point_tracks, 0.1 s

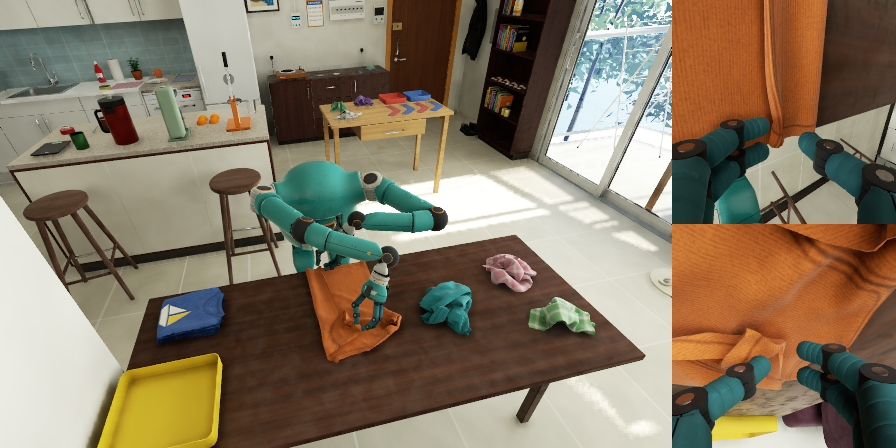R 85 324 1122, -35 93 10, 70 33 -63, 20, tips 0 -19 145, 12 18 146, -12 18 146. L -53 161 1369, -56 74 37, -80 -37 -47, 22, tips 0 20 145, 12 -19 146, -12 -19 146. Base. Camera 959, -5 -82 -58
0: (374.0, 288.6, 1.110)
1: (356.4, 319.0, 1.135)
2: (365.6, 325.3, 1.110)
3: (0.000, -0.019, 0.145)
4: (0.012, 0.018, 0.146)
5: (-0.012, 0.018, 0.146)
10: (338.7, 241.6, 1.324)
11: (317.4, 261.6, 1.359)
12: (326.1, 264.9, 1.378)
13: (0.000, 0.020, 0.145)
14: (0.012, -0.019, 0.146)
15: (-0.012, -0.019, 0.146)
base: (0.000, 0.000, 0.000)

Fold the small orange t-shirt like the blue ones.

0: (373.1, 283.3, 1.102)
1: (356.4, 314.1, 1.130)
2: (366.1, 320.1, 1.107)
4: (0.012, 0.019, 0.146)
10: (340.2, 238.0, 1.316)
11: (320.6, 259.3, 1.356)
12: (329.8, 262.1, 1.374)
13: (0.000, 0.021, 0.146)
15: (-0.012, -0.020, 0.146)
